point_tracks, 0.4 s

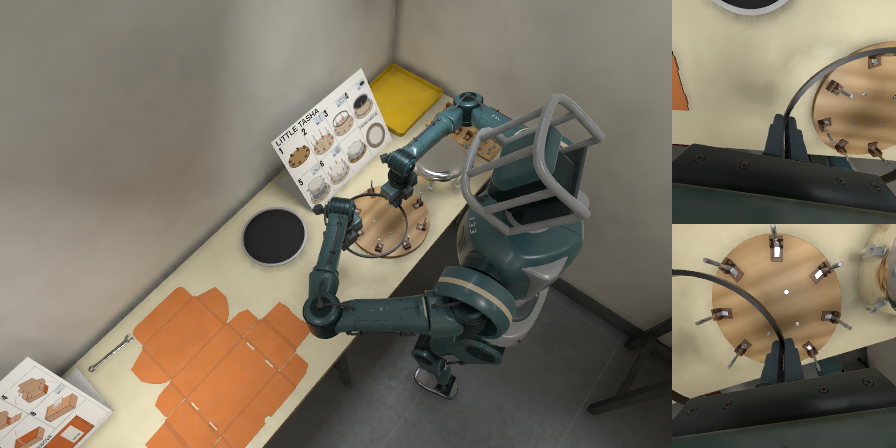R 191 -68 1445, 6 48 87, 75 -60 28, 5. L 26 63 1386, 6 49 87, 75 -60 28, 5. Base. Camera 1381, -6 -48 -88
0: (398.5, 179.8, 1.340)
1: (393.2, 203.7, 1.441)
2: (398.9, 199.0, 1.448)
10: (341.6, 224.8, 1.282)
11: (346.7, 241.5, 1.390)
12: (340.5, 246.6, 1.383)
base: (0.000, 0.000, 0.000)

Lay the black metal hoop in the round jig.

0: (411.3, 159.0, 1.375)
1: (406.2, 183.5, 1.477)
2: (410.1, 179.5, 1.484)
10: (362.6, 206.9, 1.309)
11: (365.2, 224.8, 1.417)
12: (360.9, 229.3, 1.410)
